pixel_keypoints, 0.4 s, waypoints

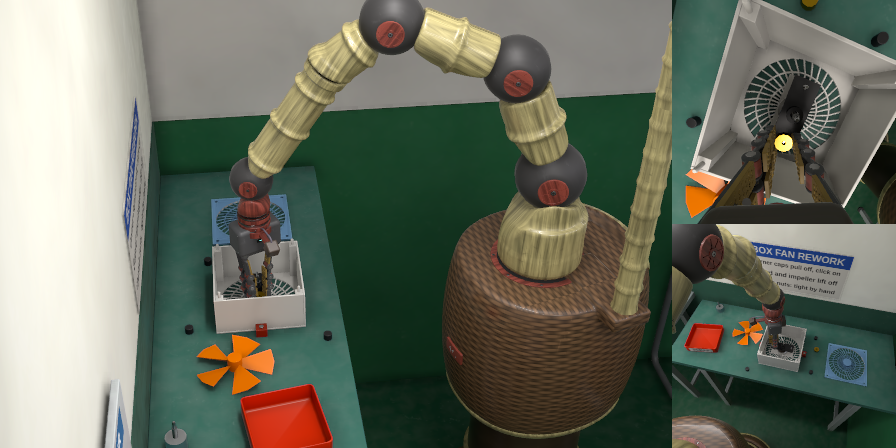R -158 140 2002, 0 81 59, 86 -30 41, 22. Base. Camera 1344, 0 -81 -59

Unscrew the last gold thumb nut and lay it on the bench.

R419529500420608497423592503 B500500500
